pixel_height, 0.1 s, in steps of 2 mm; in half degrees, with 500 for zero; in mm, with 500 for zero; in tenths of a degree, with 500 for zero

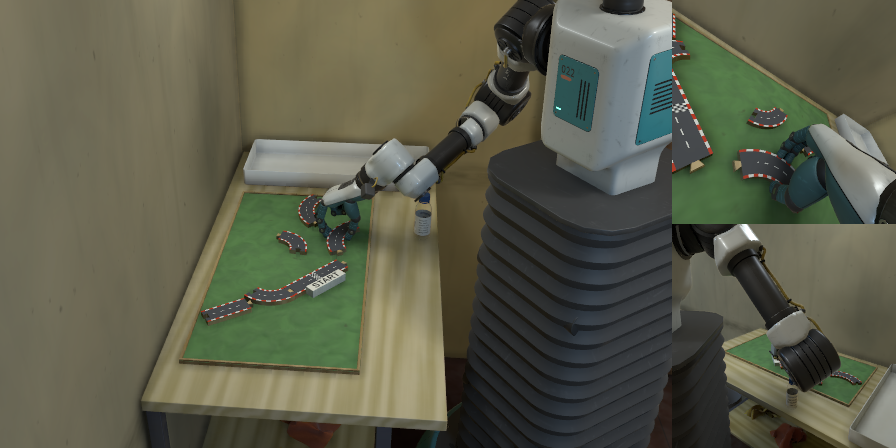R 11 927 1477, -3 100 1, -94 -3 33, 32, tips 15 23 124, 23 70 125, 6 70 125, -9 40 58, -21 40 53. Base. Camera 1636, 0 52 85, 100 -1 0

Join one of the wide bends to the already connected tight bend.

R337228360500500500485t501517496i499493499m500492498r500501499l500501499 B500500500
